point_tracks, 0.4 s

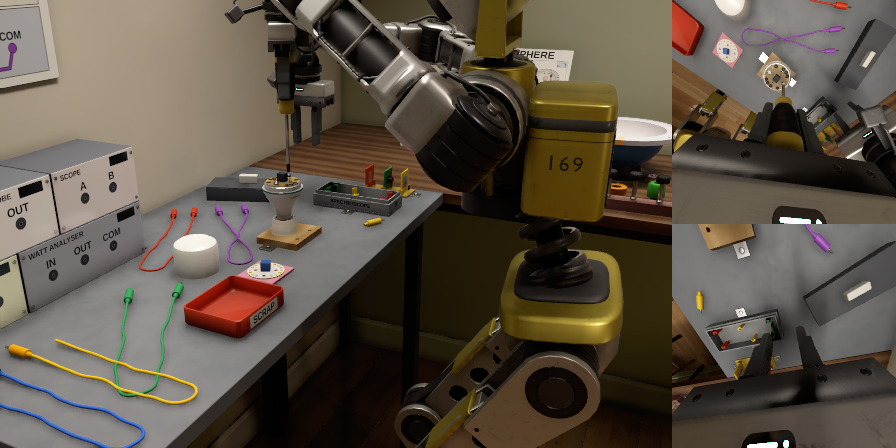R -62 -180 1433, 1 93 36, -89 -15 42, 34. L -92 -241 1225, 0 93 37, 0 -37 93, 31. Base. Camera 496, -1 -93 -36
0: (304.1, 79.8, 1.390)
1: (316.9, 138.7, 1.422)
2: (294.6, 136.1, 1.445)
10: (281.9, 19.5, 1.181)
11: (285.0, 86.4, 1.249)
12: (283.1, 91.6, 1.201)
base: (0.000, 0.000, 0.000)

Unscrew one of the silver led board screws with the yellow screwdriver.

0: (304.0, 79.9, 1.390)
1: (316.9, 138.7, 1.422)
2: (294.5, 136.1, 1.445)
10: (281.5, 19.5, 1.181)
11: (288.4, 88.1, 1.232)
12: (279.8, 89.7, 1.219)
